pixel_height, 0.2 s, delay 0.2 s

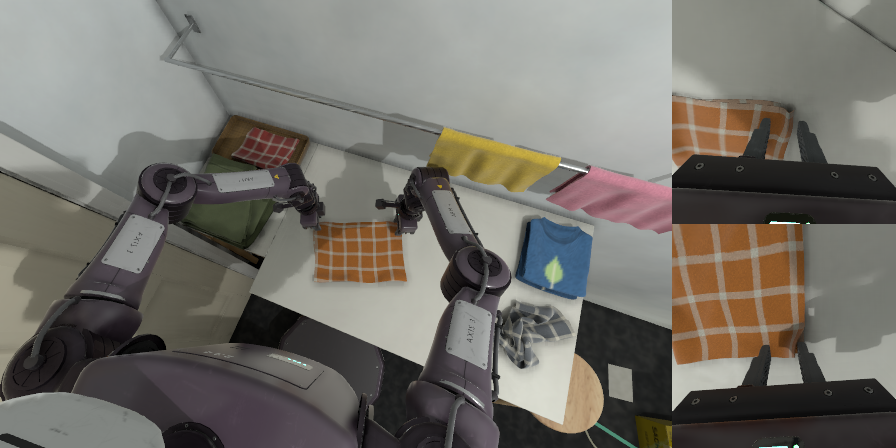R 117 950 307, -15 99 -7, -1 7 100, 34. L -148 951 332, 10 99 -7, -1 7 100, 34. Base. Camera 988, -8 94 32, 100 9 0

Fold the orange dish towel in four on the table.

R398220086504511500504 L315215081503509501504 B500500500
